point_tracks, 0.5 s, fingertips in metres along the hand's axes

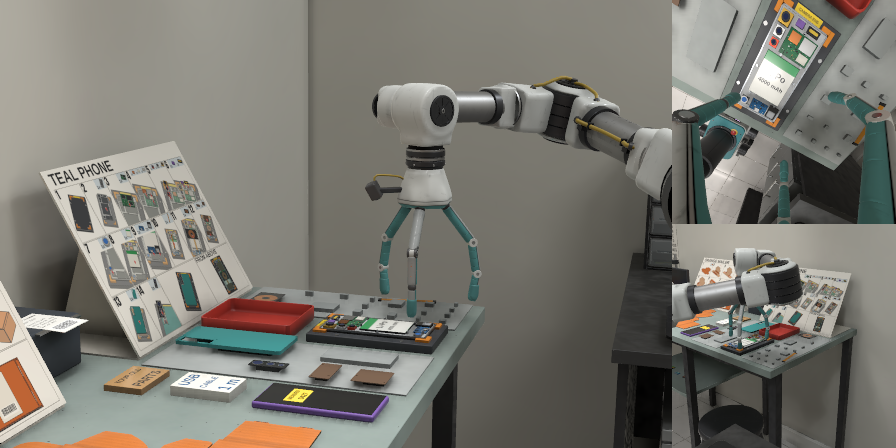R 135 113 1617, 0 98 18, 29 -17 94, 148, tips 0 -80 200, 70 40 200, -69 40 200. Base. Camera 476, 0 -98 -19
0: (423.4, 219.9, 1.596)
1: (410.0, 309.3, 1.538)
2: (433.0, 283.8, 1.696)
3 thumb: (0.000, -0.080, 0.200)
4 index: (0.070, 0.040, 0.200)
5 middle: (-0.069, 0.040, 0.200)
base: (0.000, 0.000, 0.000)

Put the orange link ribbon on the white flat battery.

0: (413.8, 213.1, 1.682)
1: (406.2, 294.1, 1.631)
2: (417.3, 278.8, 1.764)
3 thumb: (0.000, -0.065, 0.200)
4 index: (0.056, 0.033, 0.200)
5 middle: (-0.056, 0.032, 0.200)
